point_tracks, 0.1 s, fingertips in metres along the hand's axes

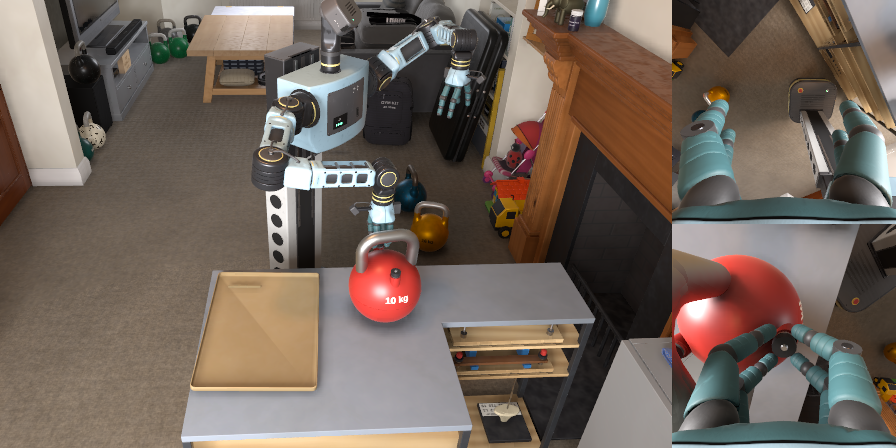R 125 47 1647, -2 83 56, -18 -55 81, 15, tips 19 -15 131, 19 16 131, -19 15 131, -19 -15 131. L 394 -391 1906, -2 83 56, -60 44 -67, 112, tips 19 66 131, 19 -66 131, -19 -66 131, -19 66 131. Base. Camera 1158, 2 -83 -56
0: (381.1, 204.1, 1.580)
1: (379.9, 242.9, 1.633)
2: (377.0, 235.9, 1.661)
3 thumb: (0.019, -0.015, 0.131)
4 index: (0.019, 0.016, 0.131)
5 middle: (-0.019, 0.015, 0.131)
6 ring: (-0.019, -0.015, 0.131)
10: (458.2, 70.6, 1.839)
11: (443.9, 111.8, 1.862)
12: (462.0, 99.9, 1.950)
13 thumb: (0.019, 0.066, 0.131)
14 index: (0.019, -0.066, 0.131)
15 middle: (-0.019, -0.066, 0.131)
16 ring: (-0.019, 0.066, 0.131)
base: (0.000, 0.000, 0.000)

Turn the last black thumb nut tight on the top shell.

0: (381.1, 204.0, 1.579)
1: (383.1, 241.7, 1.637)
2: (373.8, 236.9, 1.656)
4 index: (0.019, 0.015, 0.131)
6 ring: (-0.019, -0.015, 0.130)
10: (458.2, 70.5, 1.839)
11: (443.9, 111.8, 1.862)
12: (461.9, 99.9, 1.950)
